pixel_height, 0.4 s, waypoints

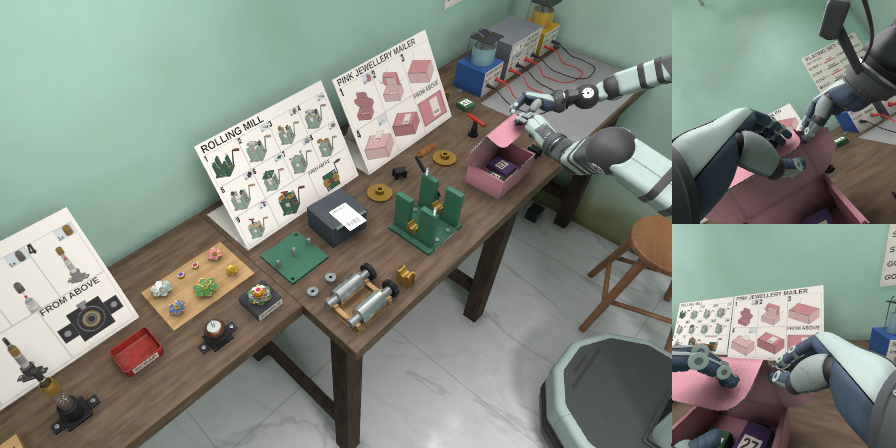R 500 843 1224, -75 50 -44, -59 -20 78, 0, tips 12 32 104, 17 41 104, 1 42 105, -11 42 102. L 521 834 1154, -10 63 77, 51 70 -50, 31, tips 13 -17 105, 17 -61 105, 3 -61 105, -10 -66 102. Base. Camera 996, -2 72 69, 100 2 0

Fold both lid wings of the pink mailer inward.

R510114154492500492500t500498500i500501500m500502500r500501500 L519131138505500505501t500500500i500499500m501500501r499508500 B500500500
